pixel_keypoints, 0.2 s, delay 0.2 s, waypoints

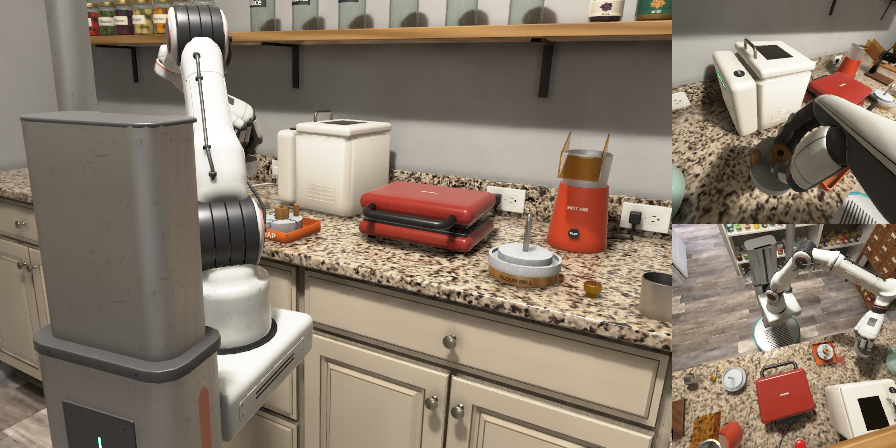R -278 -214 1520, -5 75 66, 100 1 7, 27, tips 20 41 176, 34 90 178, 8 89 177, -14 60 80, -31 59 72. Base. Camera 425, 1 -96 -28

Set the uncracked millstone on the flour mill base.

R435315442434375447447375442t505536487i496480493m500484493r500500500l501500501 B500500500
